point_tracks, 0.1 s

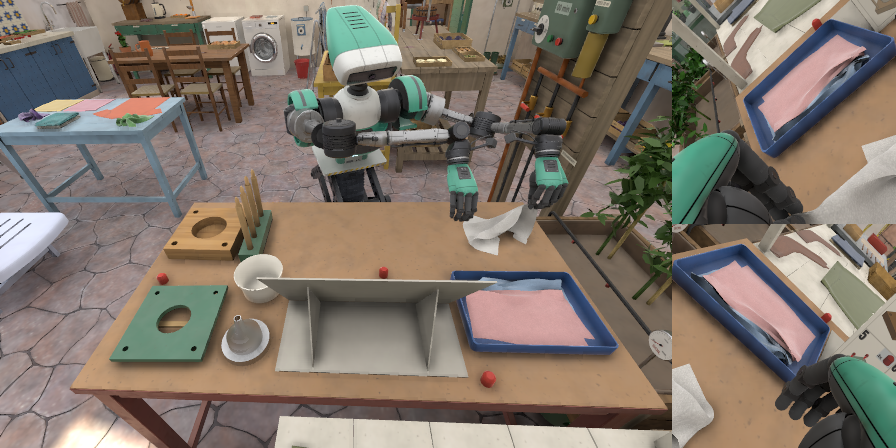R 368 -38 930, 3 79 61, 8 61 -79, 46, tips 15 16 124, 21 77 125, 4 77 125, -13 78 122, -28 80 109. L 579 -56 929, 4 80 60, 13 -60 79, 0, tips 17 -34 124, 21 -48 125, 5 -47 126, -12 -47 122, -28 -49 110. Base. Camera 696, -3 -77 -63
0: (469.8, 173.8, 0.857)
1: (456.0, 203.7, 0.956)
2: (464.9, 216.6, 0.904)
3: (0.015, 0.016, 0.124)
4: (0.021, 0.077, 0.125)
5: (0.004, 0.077, 0.125)
6: (-0.013, 0.078, 0.122)
7: (-0.028, 0.080, 0.109)
10: (547.0, 166.9, 0.856)
11: (531.0, 202.0, 0.937)
12: (533.5, 205.7, 0.921)
13: (0.017, -0.034, 0.124)
14: (0.021, -0.048, 0.125)
15: (0.005, -0.047, 0.126)
16: (-0.012, -0.047, 0.122)
17: (-0.028, -0.049, 0.110)
base: (0.000, 0.000, 0.000)

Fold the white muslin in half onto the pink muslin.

0: (473.4, 177.9, 0.870)
1: (459.8, 206.7, 0.971)
2: (467.9, 219.9, 0.918)
4: (0.022, 0.078, 0.126)
6: (-0.012, 0.078, 0.122)
10: (549.8, 174.0, 0.868)
11: (533.3, 207.6, 0.950)
12: (535.5, 211.5, 0.934)
13: (0.017, -0.051, 0.119)
14: (0.020, -0.038, 0.121)
15: (0.005, -0.041, 0.122)
16: (-0.012, -0.048, 0.122)
17: (-0.028, -0.050, 0.110)
